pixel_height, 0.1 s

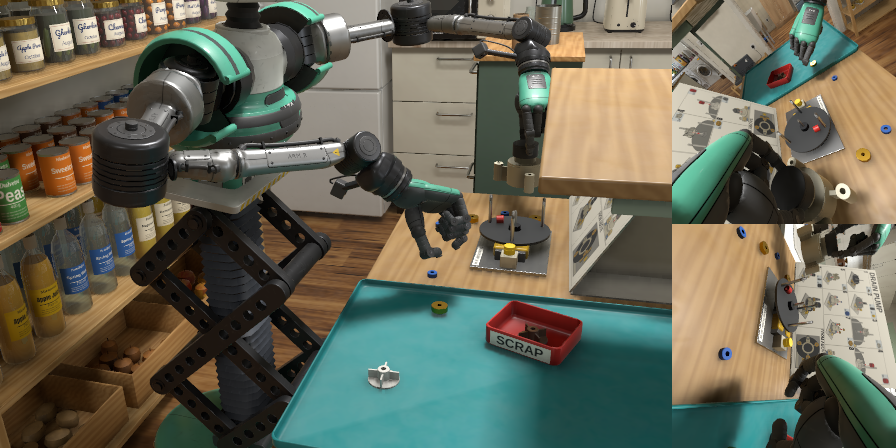R 158 483 987, 35 82 -44, 78 0 63, 15, tips 18 26 107, 18 68 108, 7 43 74, -10 40 65, -22 39 59. L 354 408 1311, 0 100 0, 8 0 100, 27, tips 15 -17 124, 14 -74 125, 6 -45 63, -10 -43 56, -22 -42 51. Base. Camera 558, -2 39 92, 100 5 0

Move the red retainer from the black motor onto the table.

R456242080511489513501i500500500m500500500r500500501l500500500 L526143150500500500485t502475494i503524494m500500500r500500500l501500500 B500500500
